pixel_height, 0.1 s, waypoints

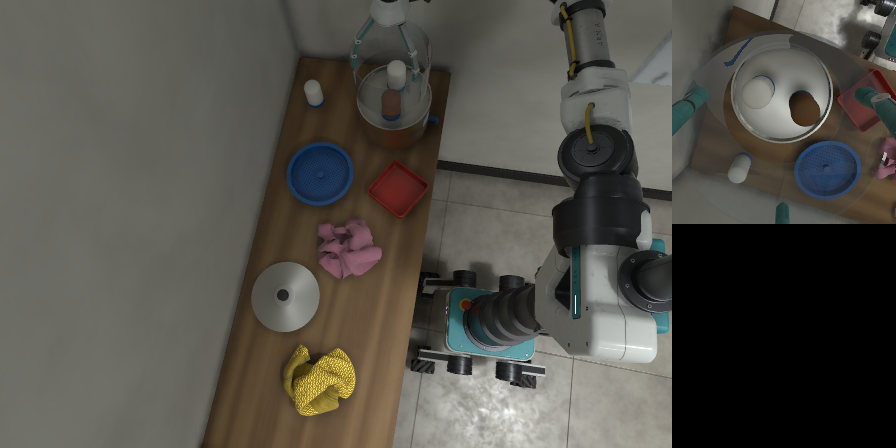R 13 942 675, 0 100 0, -36 0 -93, 162, tips 0 -90 202, 75 41 203, -76 42 203. Base. Camera 1276, -12 96 27, 99 12 0

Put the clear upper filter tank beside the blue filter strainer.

R369065351500491500513t500476490i529521485m476519487 B500500500
